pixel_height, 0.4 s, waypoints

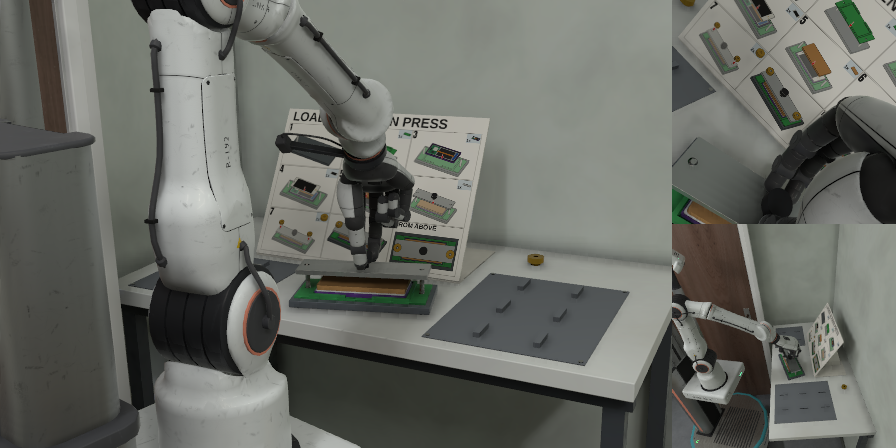R 30 437 1357, -1 100 1, 23 -1 97, 20, tips 22 44 176, 34 86 178, 9 85 178, -14 61 79, -31 60 72. Base. Camera 519, -1 27 96, 100 3 0

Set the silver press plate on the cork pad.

R363257072498500500486t502524493i497487496m499490495r499500500l501500500 B500500500
